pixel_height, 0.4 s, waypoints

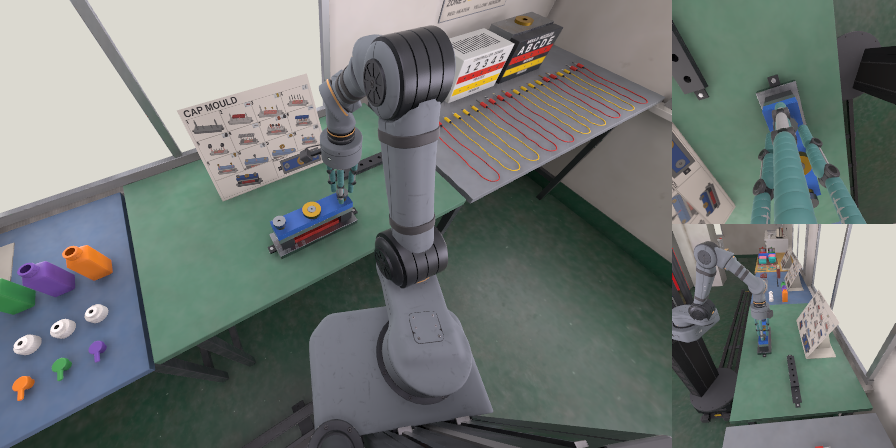R 17 610 511, 3 100 0, 83 -2 -56, 42. Base. Head -8 57. Camera 744, 0 84 55, 100 0 0

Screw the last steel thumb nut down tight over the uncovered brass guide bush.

R341191134498402501500
